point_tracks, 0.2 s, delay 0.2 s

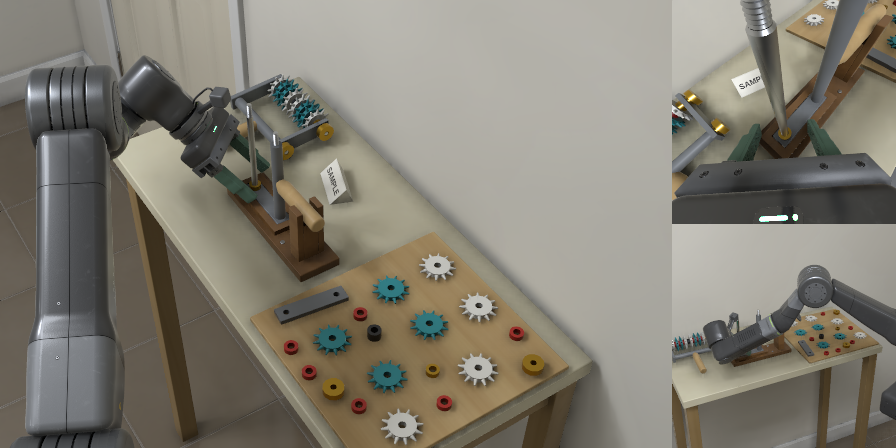R -131 -72 1595, 69 61 38, -22 68 -70, 66. Camera 1102, 0 -72 -70
0: (198.0, 129.6, 1.550)
1: (260.7, 161.1, 1.626)
2: (246.0, 195.9, 1.565)

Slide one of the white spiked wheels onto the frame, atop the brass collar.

0: (196.3, 126.0, 1.545)
1: (259.2, 157.9, 1.621)
2: (244.4, 192.4, 1.561)
